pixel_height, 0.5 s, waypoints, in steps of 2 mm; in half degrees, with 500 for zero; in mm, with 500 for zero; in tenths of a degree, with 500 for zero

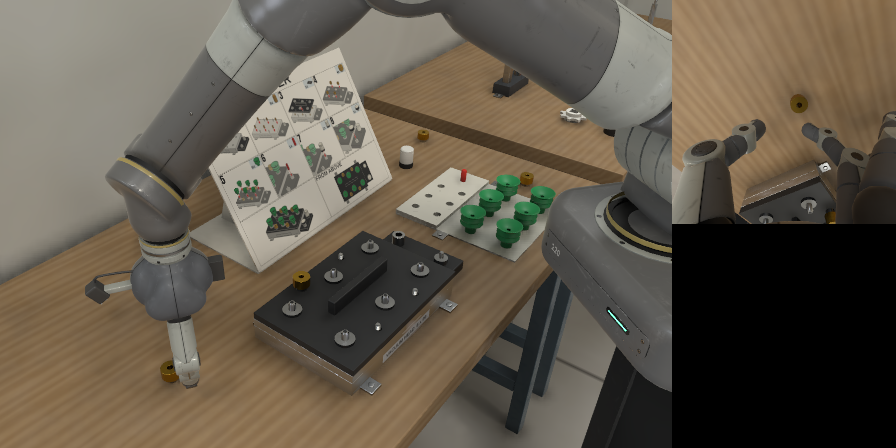R -204 644 631, 0 100 0, -29 0 96, 49, tips 0 -37 176, 30 124 157, 0 35 178, -30 124 157. Base. Camera 1510, 0 56 83, 100 0 0

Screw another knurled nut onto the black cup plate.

R165345433500500501499t500499500i500501500m500501500r500500500 B500500500
